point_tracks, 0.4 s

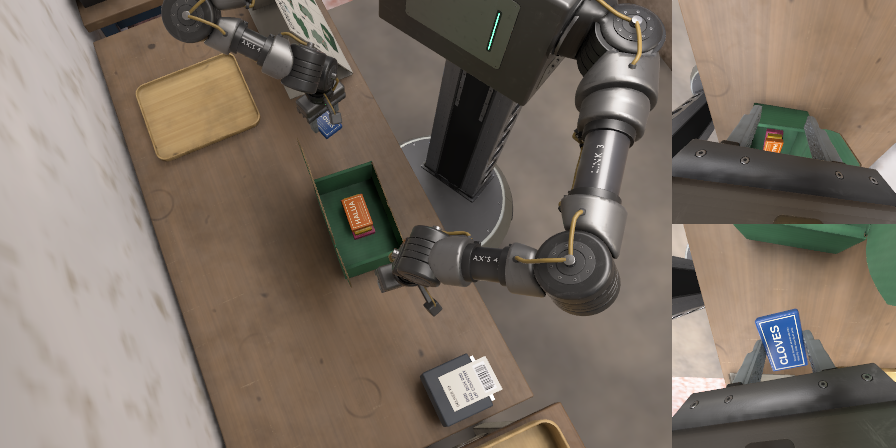R -29 -257 1380, 6 35 94, -78 61 -17, 51. L 132 119 1190, -6 25 97, -95 28 -13, 61. Base. Camera 1325, -6 -34 -94
0: (319.0, 92.2, 1.268)
1: (334.4, 111.3, 1.387)
2: (312.1, 127.8, 1.374)
10: (407.0, 269.4, 1.074)
11: (378.7, 284.2, 1.184)
12: (414.0, 273.1, 1.195)
base: (0.000, 0.000, 0.000)

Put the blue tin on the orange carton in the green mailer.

0: (333.6, 122.1, 1.226)
1: (349.4, 143.5, 1.340)
2: (323.9, 152.1, 1.336)
10: (407.1, 269.6, 1.074)
11: (378.8, 284.4, 1.184)
12: (414.1, 273.2, 1.195)
